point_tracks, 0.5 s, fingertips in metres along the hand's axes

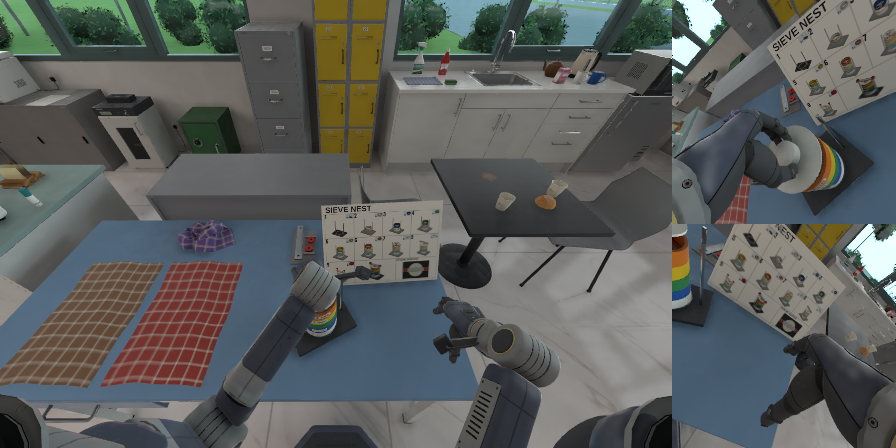R 267 265 602, -1 71 71, 0 -71 71, 96, tips 15 -12 123, 21 102 125, 4 107 125, -12 107 122, -28 105 102. L -51 173 656, 0 70 71, 25 69 -68, 32, tips 15 -22 124, 24 -68 125, 6 -70 125, -10 -43 56, -22 -42 51. Base. Head 0 45. Camera 1605, 0 -71 -71
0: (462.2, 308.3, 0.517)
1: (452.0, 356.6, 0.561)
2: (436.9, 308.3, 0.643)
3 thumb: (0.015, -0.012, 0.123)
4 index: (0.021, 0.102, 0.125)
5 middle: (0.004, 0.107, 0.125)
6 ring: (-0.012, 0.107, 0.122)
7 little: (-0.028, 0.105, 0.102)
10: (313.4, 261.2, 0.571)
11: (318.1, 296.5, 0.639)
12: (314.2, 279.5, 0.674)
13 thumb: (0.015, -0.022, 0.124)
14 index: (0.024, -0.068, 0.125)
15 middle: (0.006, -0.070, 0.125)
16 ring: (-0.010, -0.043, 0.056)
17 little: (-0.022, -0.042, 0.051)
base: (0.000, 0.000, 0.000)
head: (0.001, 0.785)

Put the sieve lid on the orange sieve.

0: (462.2, 308.2, 0.517)
1: (452.0, 356.5, 0.561)
2: (436.9, 308.2, 0.643)
4 index: (0.021, 0.106, 0.123)
7 little: (-0.028, 0.105, 0.101)
10: (313.6, 263.9, 0.579)
11: (317.6, 296.0, 0.652)
12: (314.8, 283.8, 0.678)
13 thumb: (0.017, -0.042, 0.119)
14 index: (0.022, -0.059, 0.122)
15 middle: (0.006, -0.060, 0.122)
17 little: (-0.021, -0.041, 0.052)
head: (0.003, 0.785)
